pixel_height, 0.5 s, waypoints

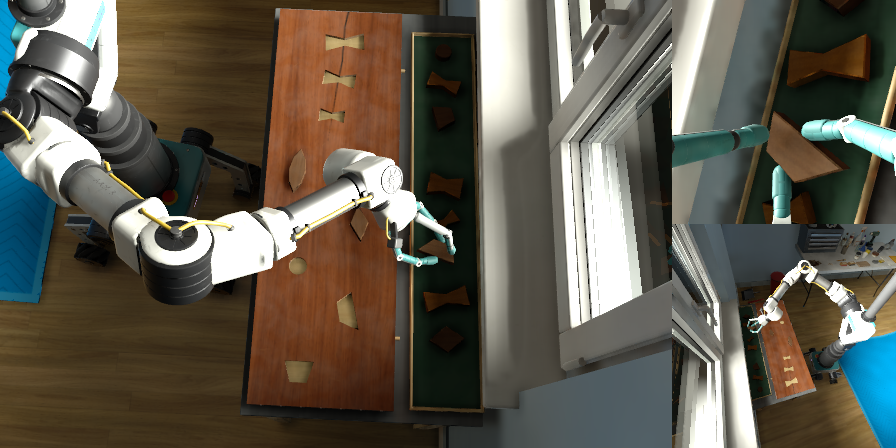R 214 1302 366, 63 73 -26, -68 68 28, 32, tips 0 -20 199, 21 11 199, -21 10 199. Base. Camera 1377, 0 95 31, 100 0 0

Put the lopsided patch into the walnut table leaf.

R415256083501429501486t500499500i496499499m505499499 B500500500
